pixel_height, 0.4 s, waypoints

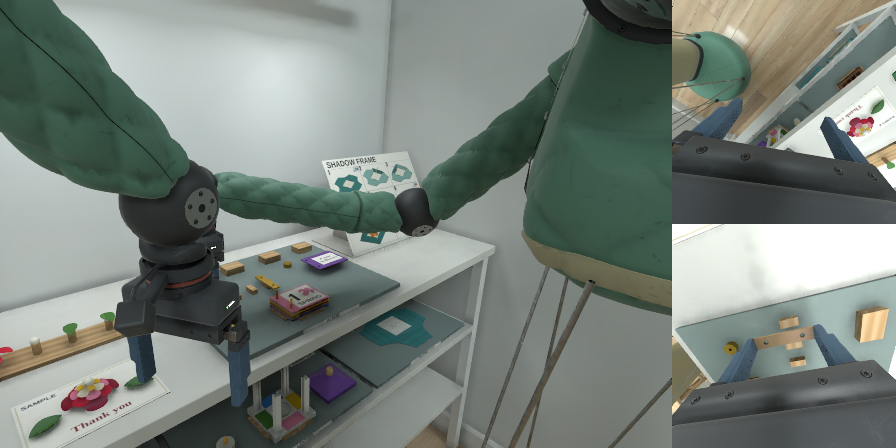R -261 376 708, 0 100 0, -69 0 73, 80. L -155 306 360, 0 100 1, -96 0 27, 110. Base. Camera 442, 1 31 95, 100 -3 0

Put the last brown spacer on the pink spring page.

R257282079500500500494 L191378136 B500500500
